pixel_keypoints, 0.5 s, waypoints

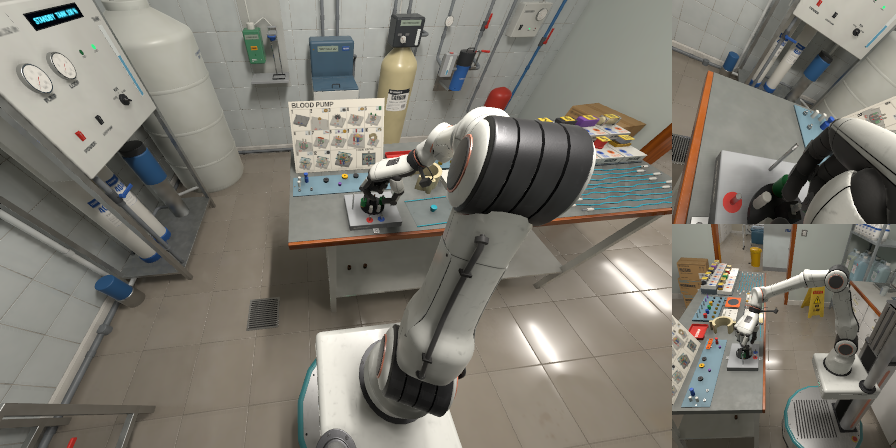R 156 -83 820, -2 63 78, -92 -31 23, 9, tips 24 45 155, 25 89 156, 9 61 102, -14 57 93, -30 55 83. Base. Camera 671, 0 -64 -77

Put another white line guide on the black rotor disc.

R517408545520450538510445541t500501500i500500500m500501503r500500500l500500502 B500500500
